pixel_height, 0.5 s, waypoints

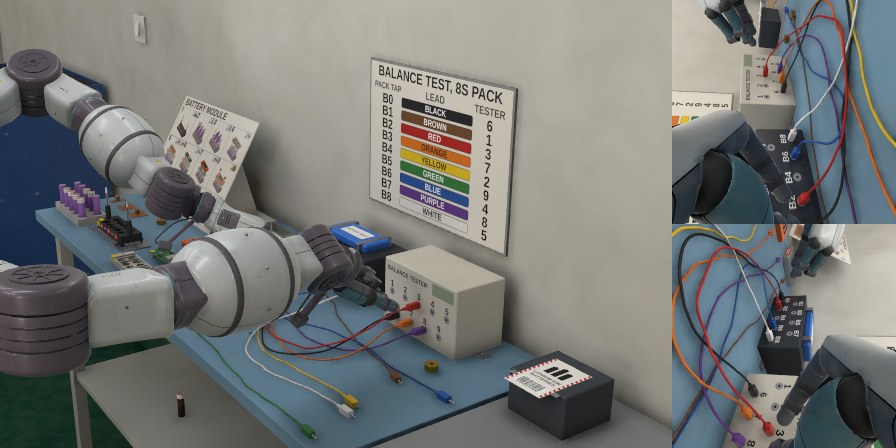R 82 647 1477, 73 60 31, -34 -7 94, 6, tips 21 39 153, 24 77 155, 8 54 92. L -129 678 1788, 54 62 57, -78 9 62, 6, tips 21 -40 153, 24 -76 155, 9 -56 90. Base. Camera 763, 0 32 95, 100 0 0

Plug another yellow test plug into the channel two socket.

R371307116501532500499t499500500i500500500m500500500 L252249092500461500499t500500500i499500500m500501503 B500500500
